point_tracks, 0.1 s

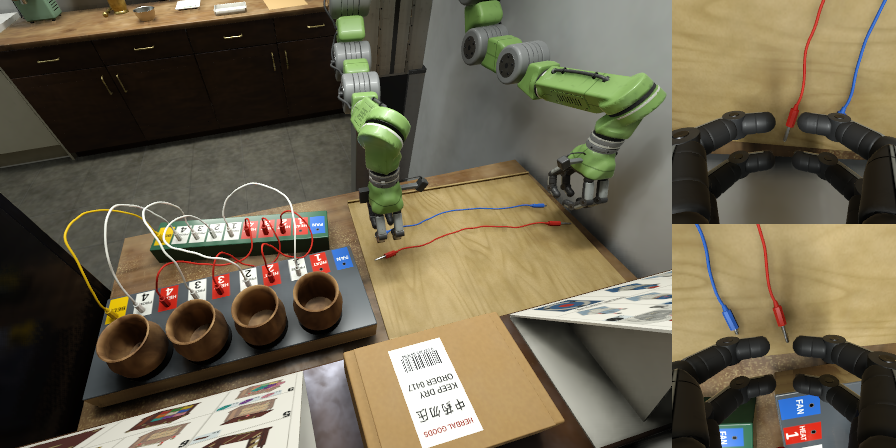R 114 18 750, 11 72 69, 14 67 -72, 17, tips 19 -18 130, 18 15 130, -18 15 130, -18 -15 130. L 566 -55 789, 0 73 69, -21 -67 71, 16, tips 19 18 130, 18 -15 130, -18 -15 129, -18 15 130. Base. Camera 1544, -4 -66 -75
0: (383.3, 190.2, 0.668)
1: (381.7, 225.2, 0.764)
2: (385.7, 236.2, 0.737)
3: (0.019, -0.018, 0.130)
4: (0.018, 0.015, 0.130)
5: (-0.018, 0.015, 0.130)
6: (-0.018, -0.015, 0.130)
10: (592.3, 158.2, 0.707)
11: (560.1, 196.0, 0.802)
12: (570.7, 205.2, 0.776)
13: (0.019, 0.018, 0.130)
14: (0.018, -0.015, 0.130)
15: (-0.018, -0.015, 0.129)
16: (-0.018, 0.015, 0.130)
base: (0.000, 0.000, 0.000)

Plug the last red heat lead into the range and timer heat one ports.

0: (385.9, 196.4, 0.670)
1: (380.7, 229.6, 0.769)
2: (385.2, 241.1, 0.742)
3: (0.018, -0.017, 0.131)
4: (0.018, 0.017, 0.131)
5: (-0.018, 0.016, 0.130)
6: (-0.018, -0.017, 0.131)
10: (593.0, 161.6, 0.717)
11: (563.2, 197.4, 0.815)
12: (573.7, 207.1, 0.788)
13: (0.019, 0.017, 0.131)
14: (0.018, -0.017, 0.130)
15: (-0.018, -0.017, 0.131)
16: (-0.018, 0.017, 0.131)
